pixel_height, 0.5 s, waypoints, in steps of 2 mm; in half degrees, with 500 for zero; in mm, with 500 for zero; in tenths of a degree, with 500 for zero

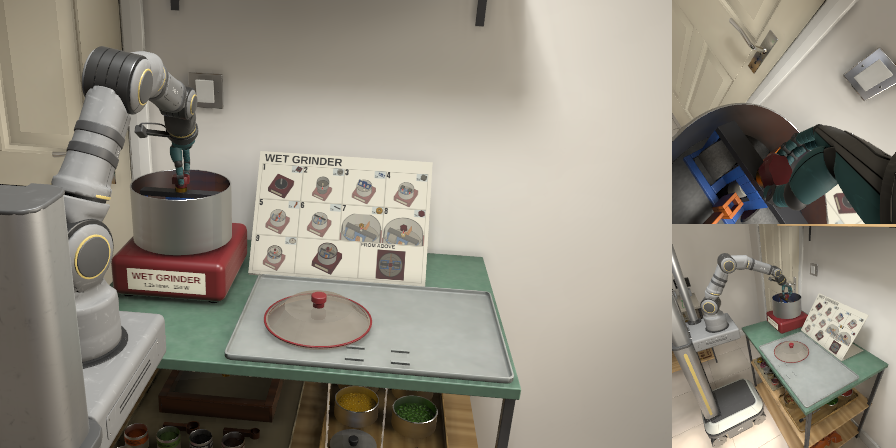R -323 462 1415, 0 100 -3, -8 3 100, 32, tips 10 16 104, 20 62 105, 5 61 105. Base. Camera 1506, 2 37 93, 100 -4 0

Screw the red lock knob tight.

R180176523502632498485t506517496i499491499m500492497 B500501500
